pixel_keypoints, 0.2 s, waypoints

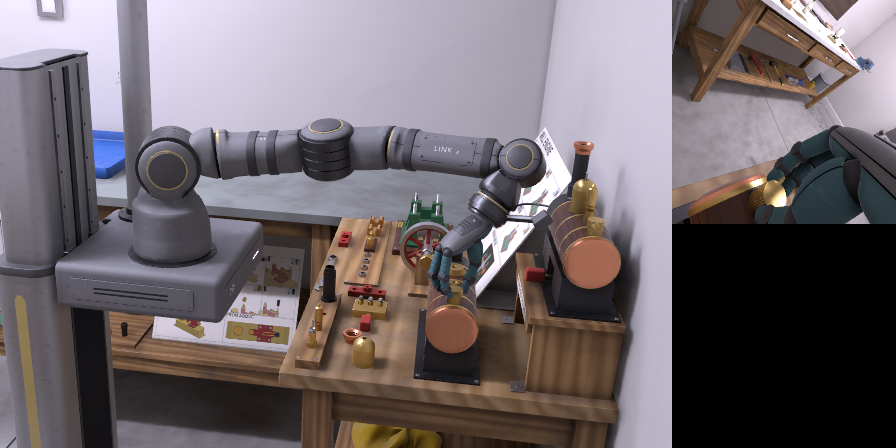R 182 98 1176, -5 94 34, -92 9 -38, 18, tips 13 22 104, 20 53 105, 5 52 106. Base. Camera 636, 4 -94 -34

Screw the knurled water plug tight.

R624483500626589504607597495t500499500i500501500m500501500 B500500500
